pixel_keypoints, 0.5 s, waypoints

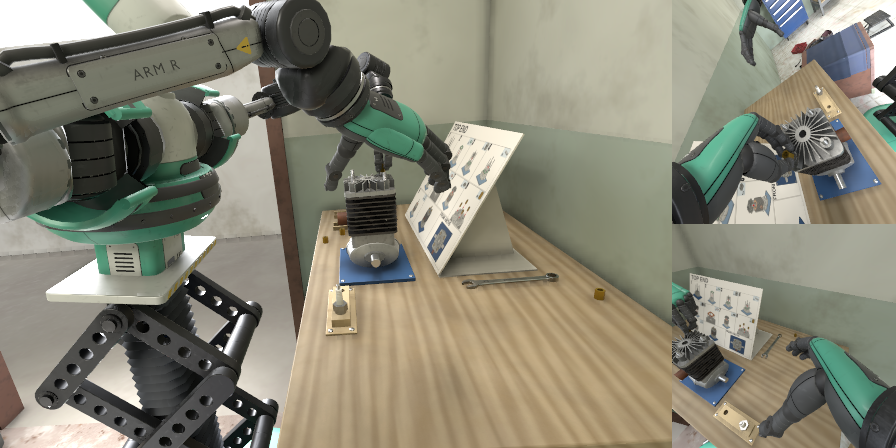R 58 -57 480, 0 61 79, 99 -13 10, 96, tips 15 -17 120, 21 111 121, 4 111 122, -13 112 119, -28 109 99. L 95 -126 807, 9 95 30, -11 -29 95, 6, tips 14 -36 124, 24 -58 126, 6 -56 125, -10 -41 61, -22 -40 56. Base. Camera 347, -9 -95 -30

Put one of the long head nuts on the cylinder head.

R557305498501439498590423498t500500500i500501499m500499501l500500501 L542319499548407490541409508t500491496i500499500m500498500r500500500l500500500 B500500500
